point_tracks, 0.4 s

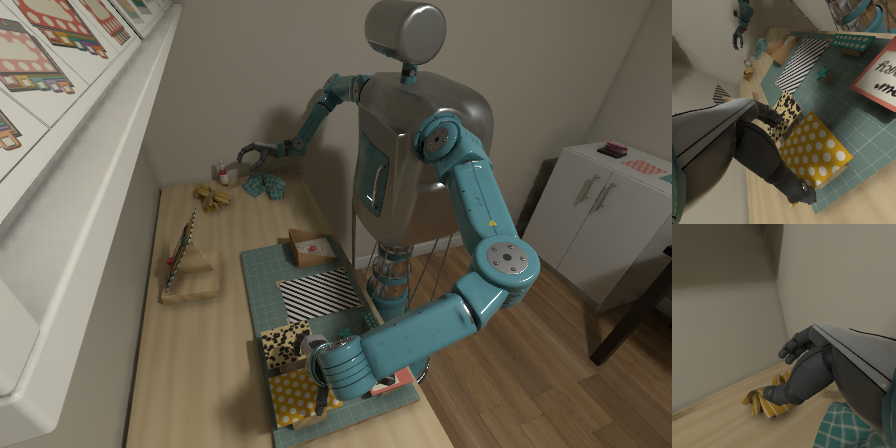R -354 -240 1299, -65 72 -25, -76 -60 25, 50, tips 15 14 124, 21 79 125, 4 79 125. L -51 304 653, -24 82 51, 33 57 -76, 96, tips 15 16 121, 21 -110 122, 4 -111 123. Base. Camera 1550, 3 -81 -59
0: (266.3, 141.8, 1.329)
1: (251.3, 167.0, 1.290)
2: (238.9, 157.2, 1.308)
3: (0.015, 0.014, 0.124)
4: (0.021, 0.079, 0.125)
5: (0.004, 0.079, 0.125)
10: (322.5, 337.6, 0.592)
11: (317.5, 405.7, 0.609)
12: (301.5, 351.7, 0.697)
13: (0.015, 0.016, 0.121)
14: (0.021, -0.110, 0.122)
15: (0.004, -0.111, 0.123)
base: (0.000, 0.000, 0.000)

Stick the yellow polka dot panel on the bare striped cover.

0: (267.5, 141.0, 1.302)
1: (258.4, 169.0, 1.266)
2: (242.5, 159.5, 1.264)
3: (0.015, 0.013, 0.124)
10: (320.1, 340.9, 0.591)
11: (316.0, 408.7, 0.609)
12: (300.3, 354.3, 0.697)
